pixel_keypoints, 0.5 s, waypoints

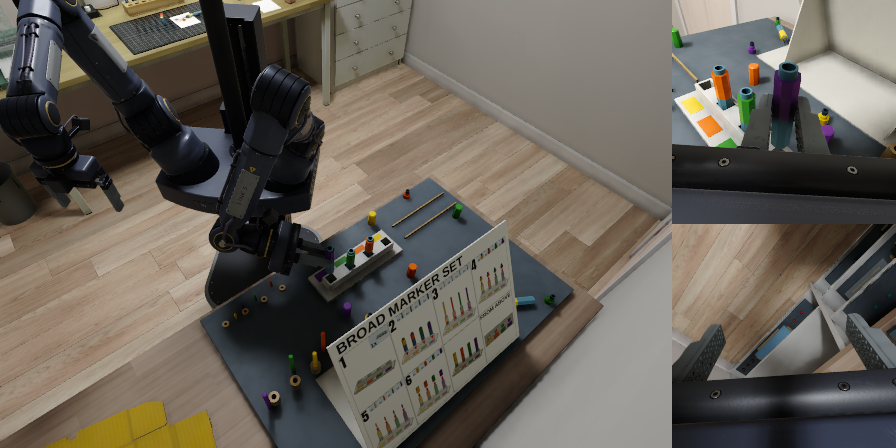R -527 -46 853, -2 62 79, 100 8 -4, 110. L -20 76 887, 96 25 14, -11 78 -62, 19. Base. Camera 1726, 2 -62 -78

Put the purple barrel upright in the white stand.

R227405500 L439539523489567524491549519 B500500500
